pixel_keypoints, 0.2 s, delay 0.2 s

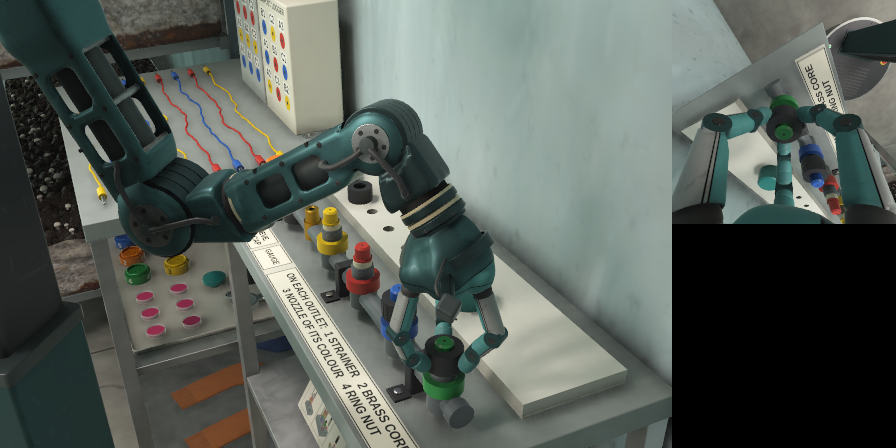R 115 135 806, 5 87 48, -81 -25 53, 34, tips 0 -25 152, 22 13 152, -22 13 152. Base. Camera 1468, -5 -87 -48

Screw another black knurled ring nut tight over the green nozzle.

R608546502621700506592679499t500516493i478488489m522488489 B500500500
